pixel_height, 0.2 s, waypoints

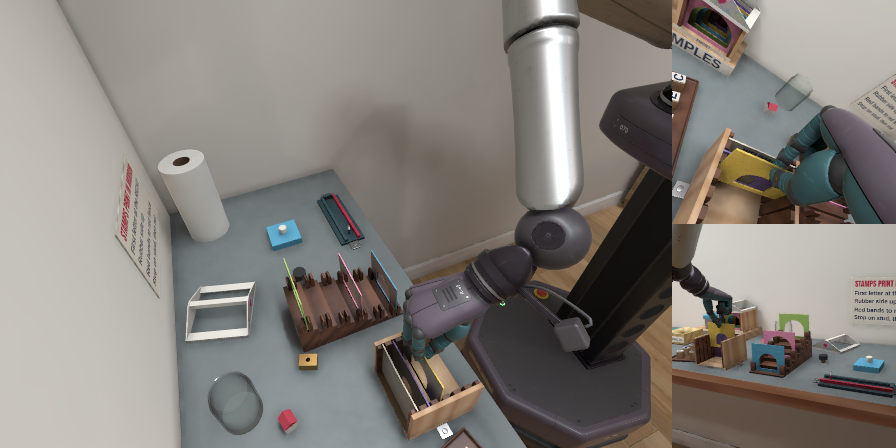R 92 494 248, -15 99 -2, -97 -15 -20, 0, tips 16 39 124, 18 51 126, 6 45 63, -11 43 56, -22 42 51. Base. Camera 628, -5 68 73, 100 7 0

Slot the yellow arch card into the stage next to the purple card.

R419361104499500501500t502510496i501490496m500500500r500500500l500500500 B500500500
